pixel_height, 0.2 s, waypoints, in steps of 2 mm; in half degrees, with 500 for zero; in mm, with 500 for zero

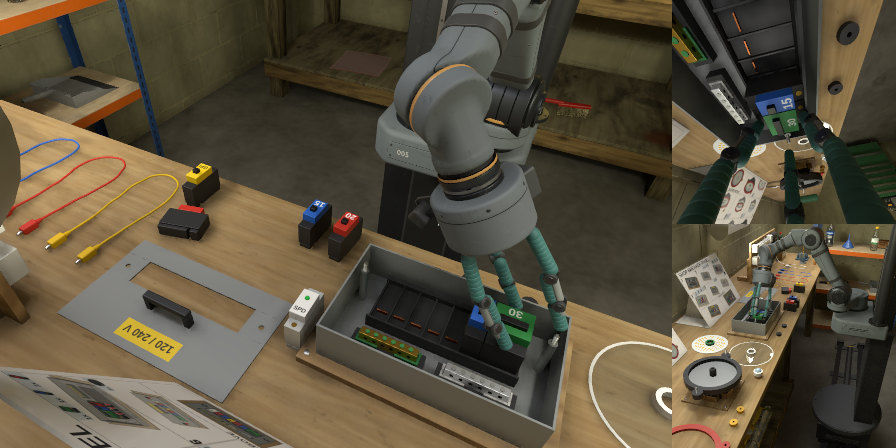R 247 461 352, 46 85 -24, 2 26 97, 62. Camera 1401, 2 66 75, 100 -3 0

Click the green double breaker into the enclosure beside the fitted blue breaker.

R517299483500500500500
